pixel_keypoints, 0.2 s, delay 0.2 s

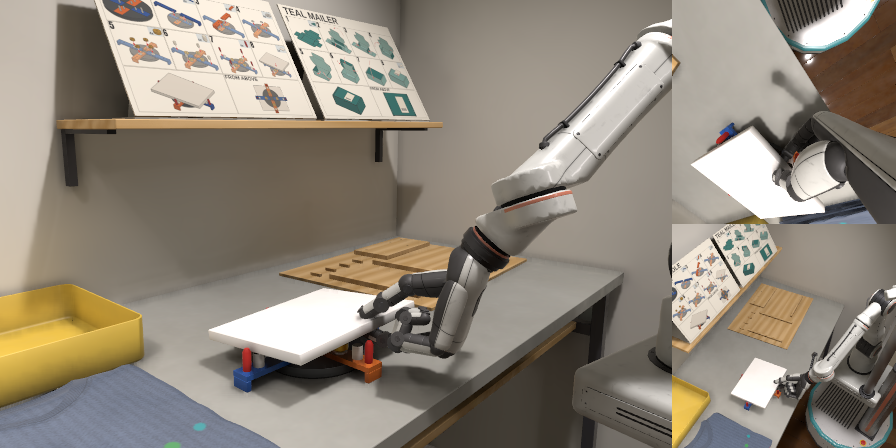R 53 141 808, -88 18 43, 22 97 5, 0, tips 23 55 175, 24 86 177, 9 64 89, -15 61 79, -31 60 72. Base. Camera 358, 0 -98 -18

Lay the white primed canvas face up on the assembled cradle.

R611629504531636504535656504t507542478i505464484m500499500r500500500l501499500 B500500500
